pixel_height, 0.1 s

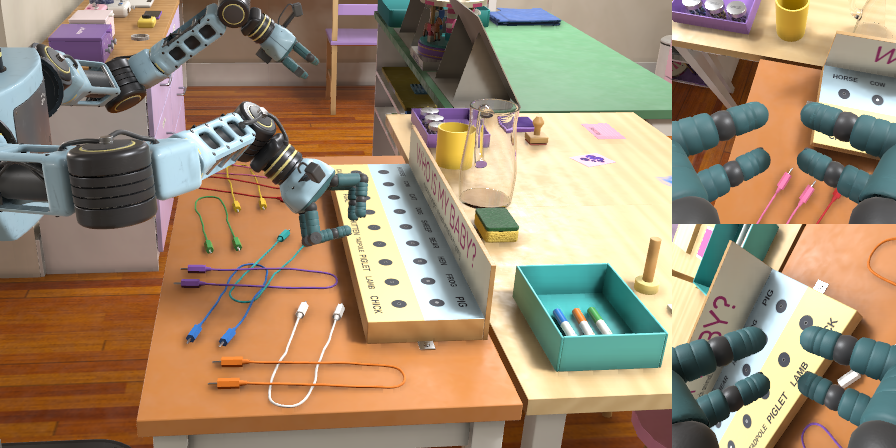R 45 533 1125, 76 64 -14, -59 58 -55, 19, tips 19 -18 109, 19 17 109, -19 17 109, -19 -18 109. L -39 459 1770, 73 64 22, 29 0 -96, 18, tips 19 17 109, 19 -17 109, -19 -17 109, -19 17 109. Base. Camera 696, 1 42 91, 100 -2 0

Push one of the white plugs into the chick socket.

R335228163524524521499i500500500m500500500r500501500 L312070237t500500500i500500500m500500500r500500500 B500500500
